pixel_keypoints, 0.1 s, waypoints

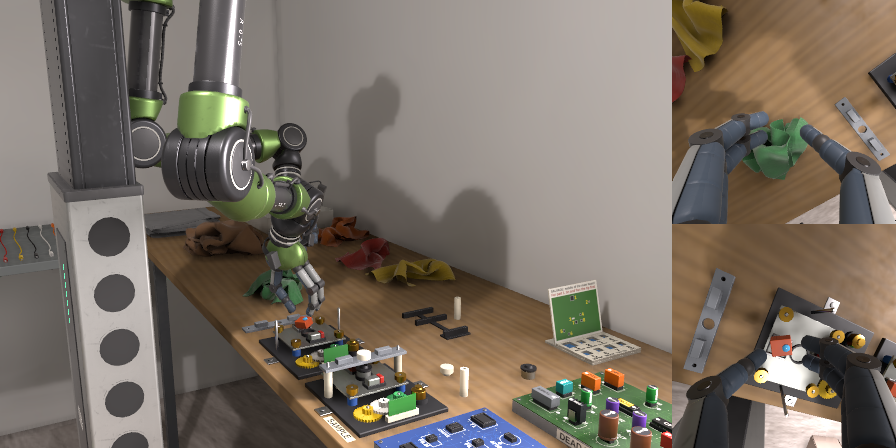R -70 164 1337, 26 93 27, 81 -5 -59, 38, tips 0 -28 146, 12 27 147, -12 27 147. L -70 43 1546, 28 91 30, -28 37 -89, 34, tips 0 26 145, 12 -25 146, -12 -25 147. Base. Camera 1330, -2 -97 -22

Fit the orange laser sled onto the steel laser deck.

R451554503454634505478636502t500500500i500500500m500500500 L454455500466532502473520498t500500500i500500500m500500500
